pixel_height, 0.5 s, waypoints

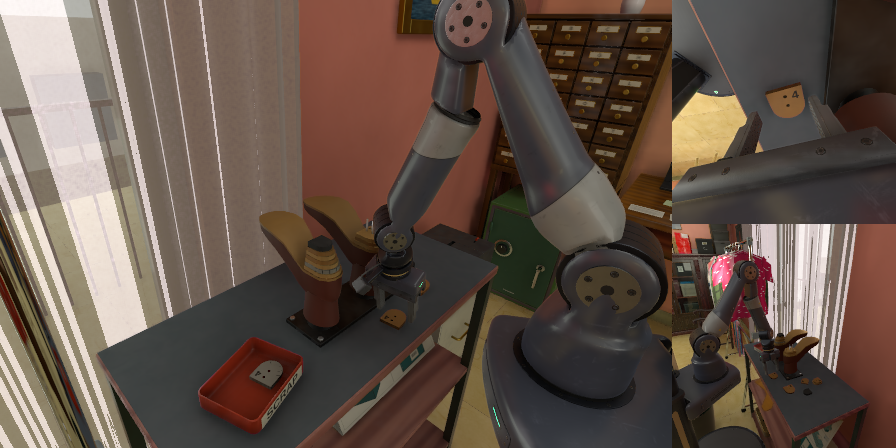R 141 532 651, 14 97 19, -81 0 59, 63. Camera 570, 1 45 89, 100 -3 0

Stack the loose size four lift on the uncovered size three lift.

R392314020501500500500
